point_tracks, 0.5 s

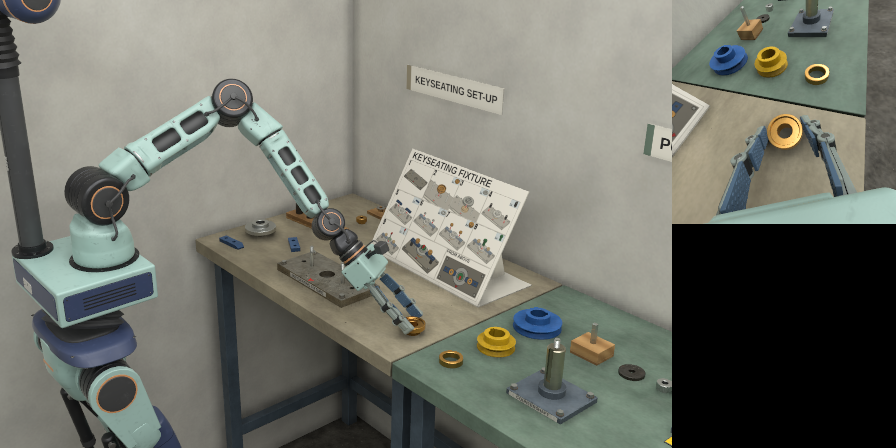R 166 213 1941, 66 75 3, -37 36 -86, 58. Base. Camera 988, -1 -92 -39
0: (373.4, 276.7, 1.938)
1: (413.0, 308.8, 1.975)
2: (402.7, 324.3, 1.908)
base: (0.000, 0.000, 0.000)

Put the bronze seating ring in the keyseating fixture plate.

0: (373.0, 270.2, 1.931)
1: (412.0, 303.2, 1.965)
2: (403.5, 316.6, 1.906)
